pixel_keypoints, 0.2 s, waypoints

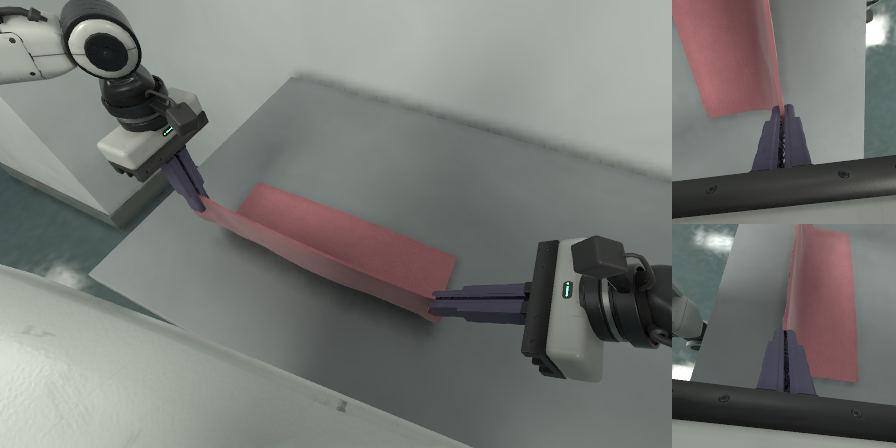R 140 104 431, -59 18 78, 44 -74 51, 3. L -226 -37 543, 4 58 81, -44 74 -51, 3. Base. Head 20 54. Camera 720, 0 -58 -81

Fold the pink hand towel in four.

R704597545606611532609595528 L342372533367463525374452521 B500500500
